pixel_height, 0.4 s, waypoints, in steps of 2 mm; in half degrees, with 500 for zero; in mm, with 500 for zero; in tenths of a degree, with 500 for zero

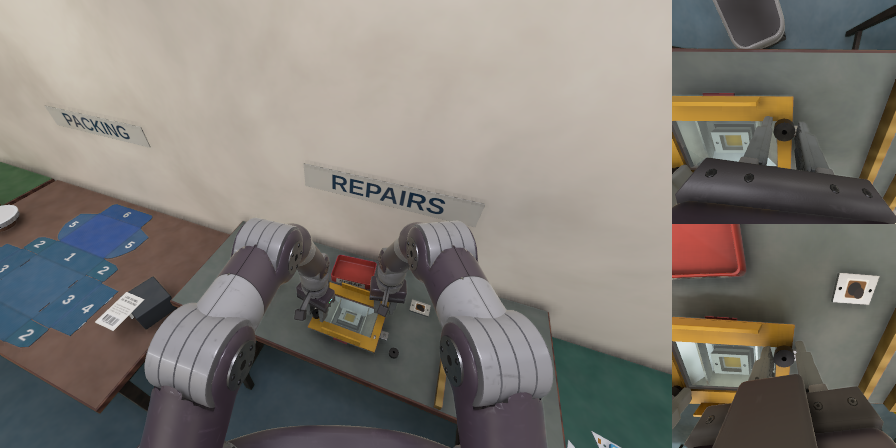R 141 794 471, 0 100 1, 99 0 -13, 33. L -55 792 456, 0 100 0, -85 0 53, 33. Base. Camera 1842, 0 69 72, 100 0 0

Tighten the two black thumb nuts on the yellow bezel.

R383307524500500500467 L316312524500500500467 B500500500
